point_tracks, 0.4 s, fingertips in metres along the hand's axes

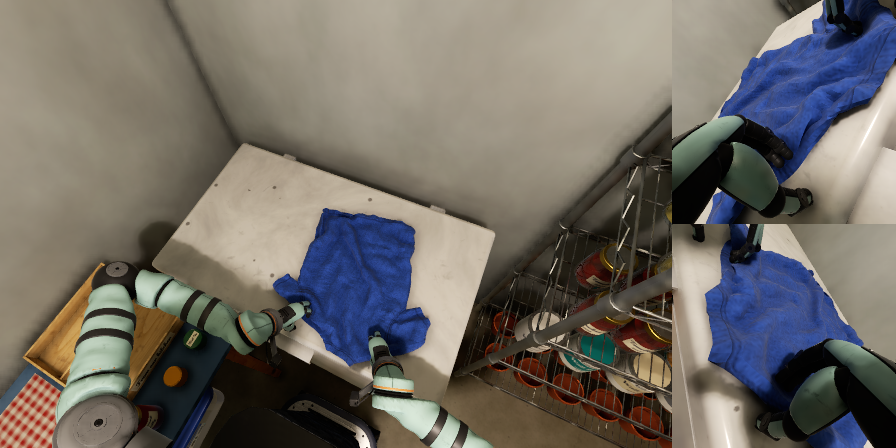R 100 323 868, 8 47 88, -11 -87 48, 35, tips 13 15 104, 18 63 105, 3 63 105. L -94 254 923, 10 45 89, -71 66 -25, 35, tips 13 -15 104, 17 -62 106, 3 -63 105. Base. Camera 966, -8 -47 -88
0: (376.2, 345.2, 0.763)
1: (377.2, 365.3, 0.855)
2: (373.4, 341.8, 0.882)
3 thumb: (0.013, 0.015, 0.104)
4 index: (0.018, 0.063, 0.105)
5 middle: (0.003, 0.063, 0.105)
10: (289.1, 308.7, 0.817)
11: (291.5, 327.0, 0.916)
12: (306.7, 311.9, 0.930)
13 thumb: (0.013, -0.015, 0.104)
14 index: (0.017, -0.062, 0.106)
15 middle: (0.003, -0.063, 0.105)
base: (0.000, 0.000, 0.000)

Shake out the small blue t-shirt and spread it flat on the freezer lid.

0: (376.1, 345.0, 0.764)
1: (376.7, 363.1, 0.858)
2: (373.6, 343.7, 0.880)
3 thumb: (0.013, 0.020, 0.104)
4 index: (0.018, 0.058, 0.105)
5 middle: (0.003, 0.058, 0.105)
10: (289.3, 308.6, 0.817)
11: (293.0, 325.6, 0.918)
12: (305.4, 313.3, 0.929)
13 thumb: (0.013, -0.020, 0.104)
14 index: (0.017, -0.056, 0.105)
15 middle: (0.003, -0.058, 0.105)
